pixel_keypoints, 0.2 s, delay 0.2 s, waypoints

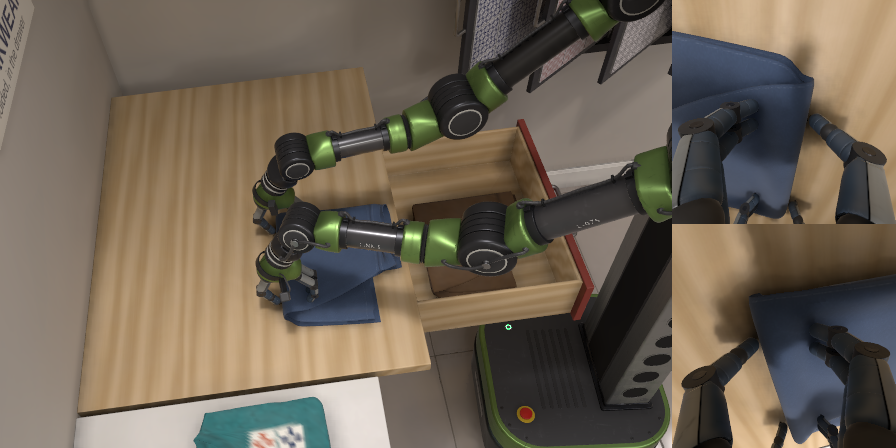R -113 7 1599, 18 60 78, 98 -13 -13, 56, tips 0 -37 146, 12 36 146, -12 36 146. L -92 153 1484, 19 59 79, -97 21 8, 56, tips 0 37 145, 12 -36 146, -12 -36 146. Base. Camera 1453, -5 -61 -79

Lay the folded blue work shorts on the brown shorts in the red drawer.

R438458504435509504466503504t500500500i500500500m500500500 L442564504441614504472604504t500500500i500500500m500500500 B501501500
